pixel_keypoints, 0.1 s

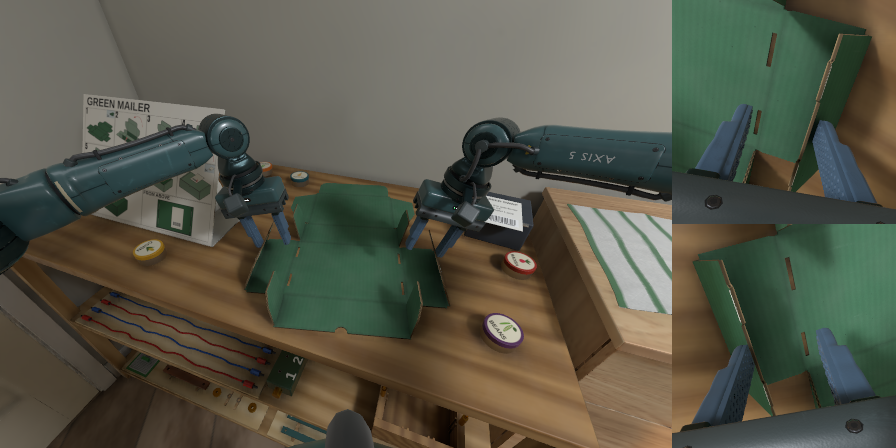R 169 41 515, -24 75 62, -97 -24 -7, 50. L -127 29 542, 21 78 59, -97 11 21, 49. Base. Head 2 38. Camera 427, 0 -79 -61

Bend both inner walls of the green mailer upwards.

R636443481627532480584519485 L398426482402510487443506485 B500500500 E501500
